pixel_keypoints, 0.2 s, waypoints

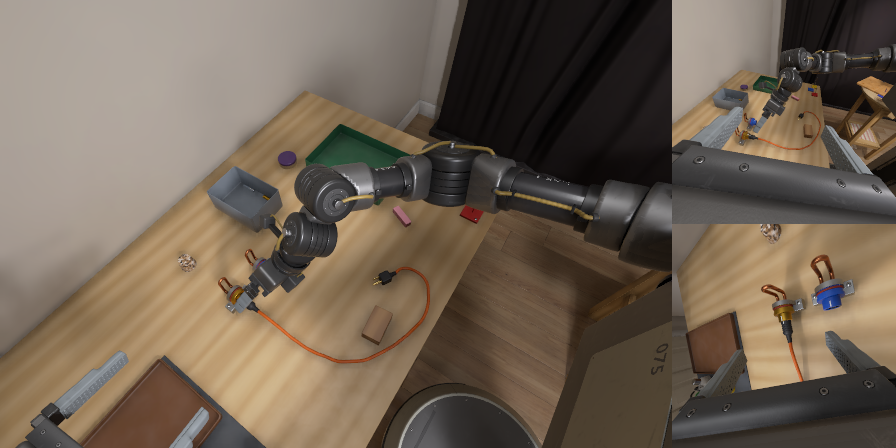R -153 135 733, -52 56 65, 53 -39 76, 110. L -201 187 398, 45 -54 71, 87 43 -23, 110. Base. Camera 788, -5 -55 -84

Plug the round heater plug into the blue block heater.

R446558495400624506443571499 L210893500
